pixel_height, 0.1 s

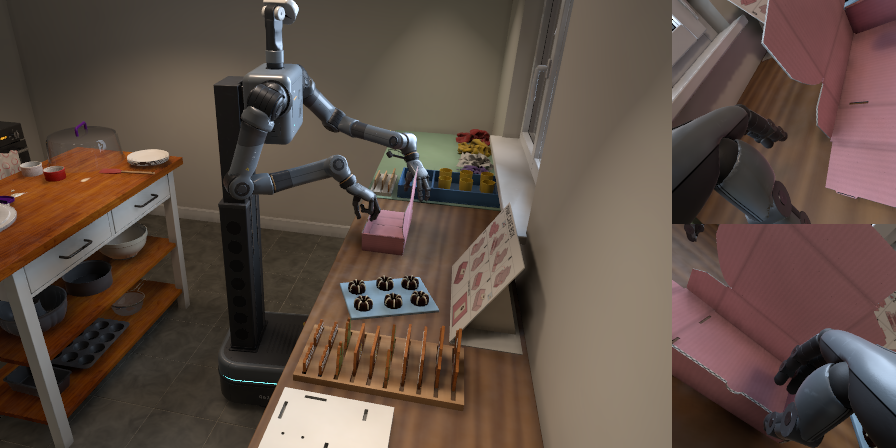R 125 782 1686, 5 100 -3, 97 -5 -24, 32, tips 16 22 124, 26 70 125, 6 71 125, -13 40 67. L 347 799 1955, 0 100 0, -51 0 86, 96, tips 17 13 122, 29 -102 125, 6 -107 124, -13 -40 67. Base. Camera 891, 1 44 90, 100 -2 0

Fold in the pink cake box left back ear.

R365219092500500501491t500507500i500496500m500495500r500500500 Lt500500500i500496498m500500500r500500500 B500500500
